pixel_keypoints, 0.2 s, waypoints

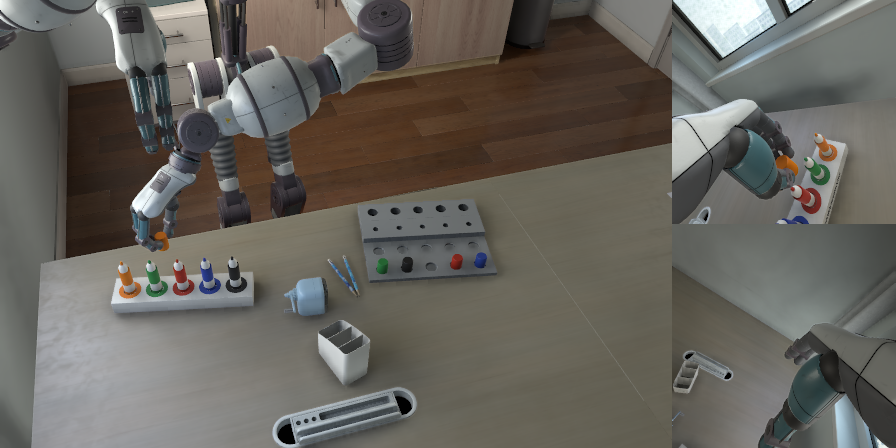R -271 -171 972, -1 71 70, 25 68 -69, 119, tips 21 -14 152, 30 130 154, 6 130 155. L -377 25 1364, -6 74 67, 60 -51 61, 15, tips 21 -39 152, 34 -73 154, 9 -75 154. Camera 1932, 1 -71 -70

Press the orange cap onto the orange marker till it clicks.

R307225500321296500326372500 L288454494301514490294522497t502477492i497512496m499510496
